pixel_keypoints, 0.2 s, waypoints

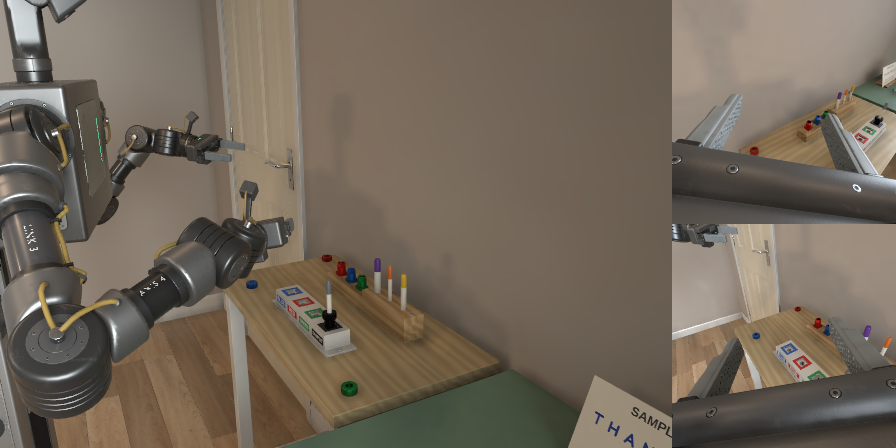R -137 9 1059, 8 -14 99, 98 -17 -10, 90. L -287 -203 1570, 96 16 -21, -26 44 -86, 84. Base. Camera 582, -2 -96 -28

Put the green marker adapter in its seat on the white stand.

R427523502428519502463515502 L374392500406411513416399491 B500500500
